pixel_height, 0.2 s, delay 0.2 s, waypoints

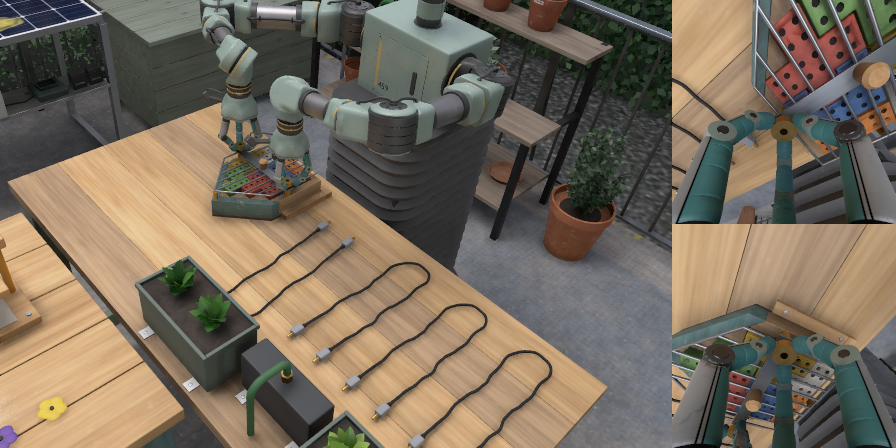R -170 956 1354, 0 100 0, 77 0 64, 22, tips 0 -18 146, 16 9 147, -18 10 146. L -40 957 1216, 0 100 0, -59 0 81, 22, tips 0 19 146, 16 -10 146, -17 -9 146. Base. Camera 1053, 5 67 74, 100 -8 0

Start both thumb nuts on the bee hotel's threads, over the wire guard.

R239143097500634500485t500508497i490495495m510493495 L286179096500629500485t500492497i489507495m513504495 B501500500
